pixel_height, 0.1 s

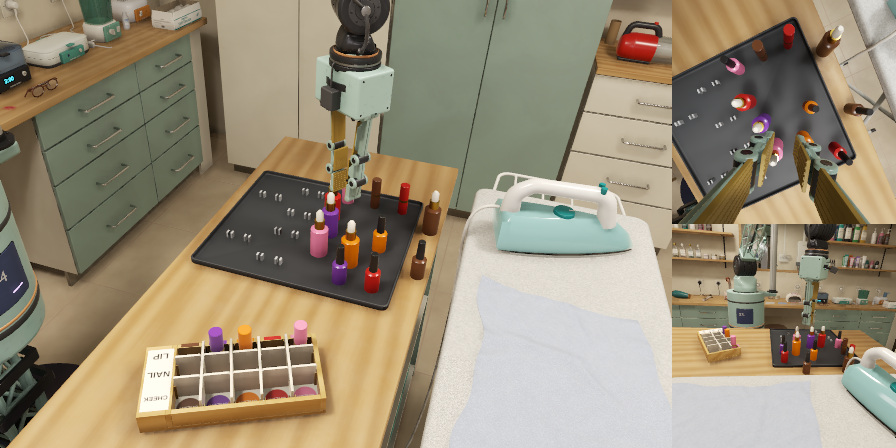R 43 567 931, -1 100 -1, 63 0 -78, 33. Camera 729, 2 58 81, 100 -4 0

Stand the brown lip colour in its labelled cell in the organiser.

R357171161502500499500
